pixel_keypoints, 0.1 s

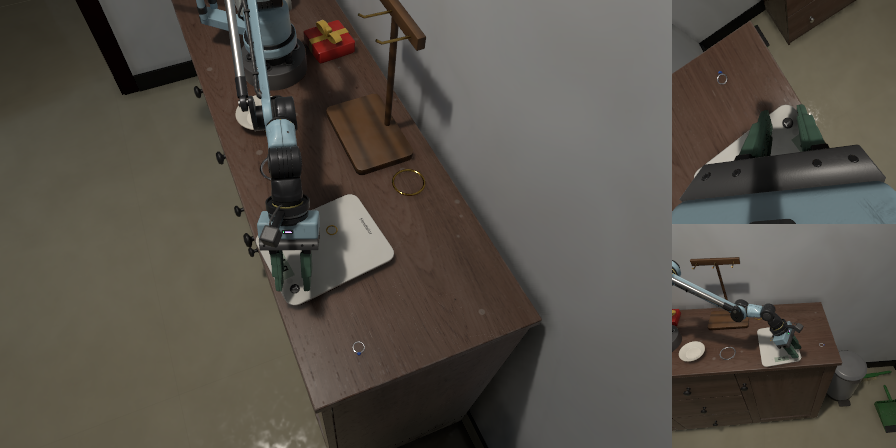R -73 98 887, 2 90 44, -100 1 4, 36. Camera 853, -3 -55 -84

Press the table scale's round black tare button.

R452490501473585501440585501
